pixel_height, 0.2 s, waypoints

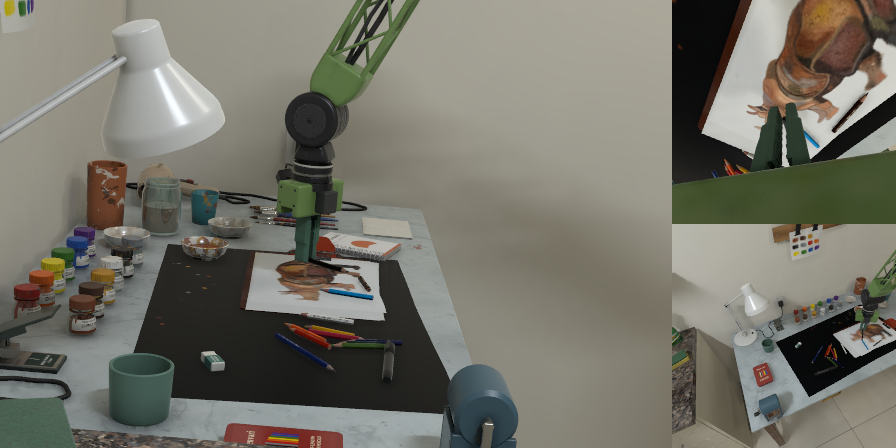R -7 486 1774, 0 100 0, 64 0 77, 8. Base. Camera 530, 2 23 97, 100 -9 0

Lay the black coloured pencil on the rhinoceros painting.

R299262032500500500501 B500500500
